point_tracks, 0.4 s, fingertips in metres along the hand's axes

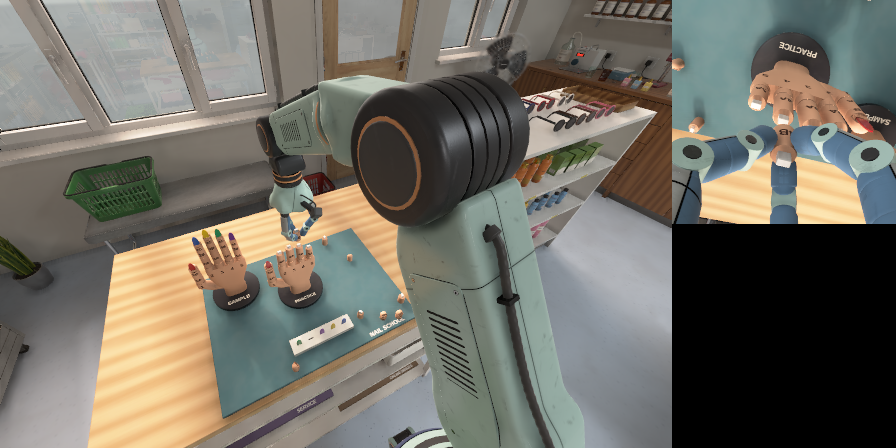R -98 20 661, 1 74 67, -98 15 -15, 12, tips 0 -14 146, 11 7 147, -13 7 146. Base. Camera 712, 0 -73 -68
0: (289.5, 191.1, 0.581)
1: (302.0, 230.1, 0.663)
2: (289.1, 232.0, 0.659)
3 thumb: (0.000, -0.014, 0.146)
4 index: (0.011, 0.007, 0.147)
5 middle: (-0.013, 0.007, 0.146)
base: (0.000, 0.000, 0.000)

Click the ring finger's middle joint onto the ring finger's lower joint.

0: (290.5, 198.0, 0.595)
1: (300.6, 236.1, 0.675)
2: (292.7, 237.4, 0.672)
3 thumb: (0.000, -0.002, 0.140)
4 index: (-0.005, -0.003, 0.137)
5 middle: (0.001, -0.001, 0.138)
